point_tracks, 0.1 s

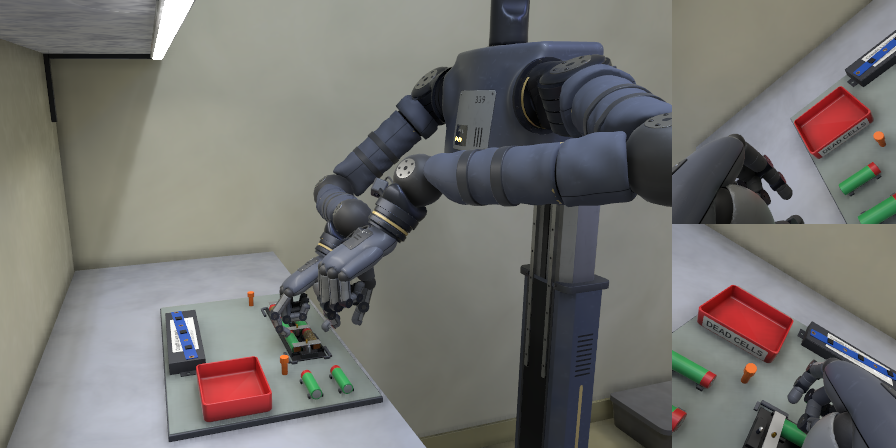R -52 193 1017, 6 100 7, -95 8 -29, 37, tips 15 11 112, 15 82 113, 6 43 74, -10 40 66, -22 39 60. L 14 134 827, 1 97 23, 95 -8 30, 7, tips 15 -31 124, 15 -62 125, 6 -43 74, -10 -40 66, -21 -39 60. Base. Camera 477, -1 -97 -23
0: (300.9, 264.8, 1.009)
1: (320.8, 329.9, 1.025)
2: (289.7, 334.2, 1.009)
3: (0.015, 0.011, 0.112)
4: (0.015, 0.082, 0.113)
5: (0.006, 0.043, 0.074)
6: (-0.010, 0.040, 0.066)
7: (-0.022, 0.039, 0.060)
10: (344.3, 235.5, 0.799)
11: (354.0, 315.1, 0.831)
12: (336.1, 317.6, 0.823)
13: (0.015, -0.031, 0.124)
14: (0.015, -0.062, 0.125)
15: (0.006, -0.043, 0.074)
16: (-0.010, -0.040, 0.066)
17: (-0.021, -0.039, 0.060)
base: (0.000, 0.000, 0.000)

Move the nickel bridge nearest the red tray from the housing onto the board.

0: (300.7, 271.9, 1.011)
1: (321.1, 336.5, 1.028)
2: (290.3, 341.3, 1.011)
7: (-0.021, 0.039, 0.059)
10: (344.3, 235.5, 0.799)
11: (353.9, 315.1, 0.831)
12: (336.0, 317.6, 0.823)
13: (0.015, -0.030, 0.124)
14: (0.015, -0.062, 0.126)
17: (-0.021, -0.040, 0.060)
